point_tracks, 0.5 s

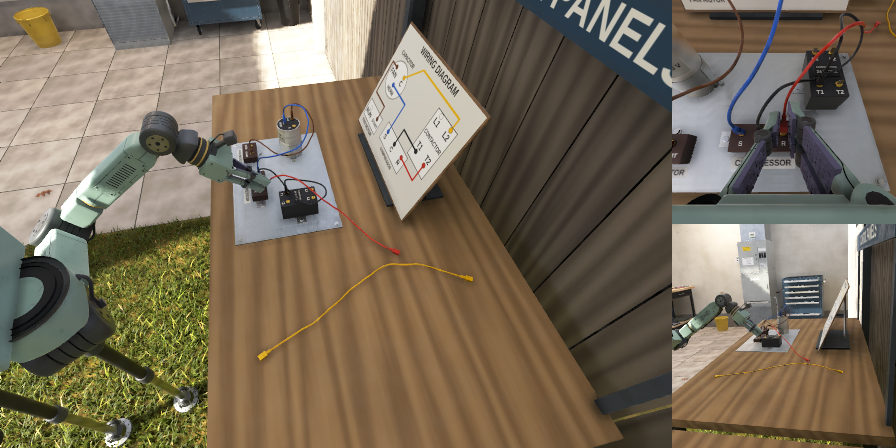R -191 -108 867, 70 32 64, 20 77 -61, 10. Base. Camera 1522, -1 -62 -79
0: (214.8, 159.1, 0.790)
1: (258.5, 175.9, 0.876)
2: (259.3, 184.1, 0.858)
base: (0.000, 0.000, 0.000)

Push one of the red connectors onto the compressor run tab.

0: (216.5, 152.8, 0.779)
1: (255.0, 176.9, 0.871)
2: (255.5, 182.4, 0.859)
